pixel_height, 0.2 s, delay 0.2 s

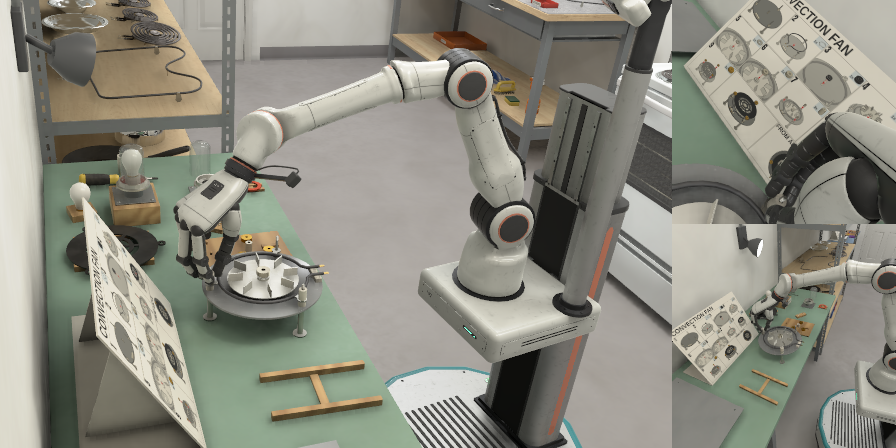R -182 807 1240, -1 100 -3, -73 -3 -68, 6, tips 21 51 176, 34 77 178, 9 78 178, -15 61 80, -31 59 73. Base. Camera 919, 4 48 88, 100 -8 0

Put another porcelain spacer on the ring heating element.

R209271109500500500494t500505499i499498499m500497499r501501500l501500500 B500500500
